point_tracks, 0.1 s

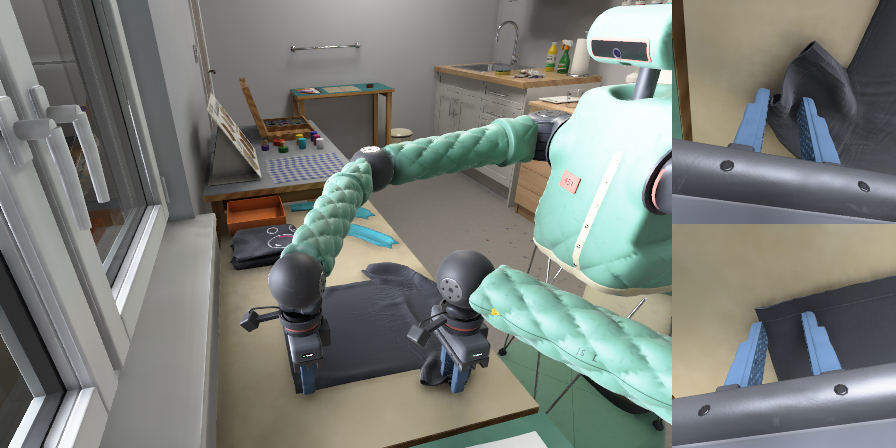R -52 274 718, 4 89 45, -23 -43 87, 33. L 204 268 707, 3 89 45, -24 -43 87, 27. Base. Camera 577, -4 -89 -45
0: (300.7, 323.9, 0.664)
1: (308.3, 388.1, 0.695)
2: (303.2, 365.4, 0.742)
10: (458.8, 322.7, 0.652)
11: (445.0, 365.9, 0.727)
12: (458.3, 386.6, 0.686)
base: (0.000, 0.000, 0.000)

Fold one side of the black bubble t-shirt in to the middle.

0: (300.4, 323.6, 0.669)
1: (307.7, 385.9, 0.703)
2: (303.4, 366.4, 0.743)
10: (458.5, 323.4, 0.653)
11: (445.4, 367.5, 0.726)
12: (457.6, 386.5, 0.688)
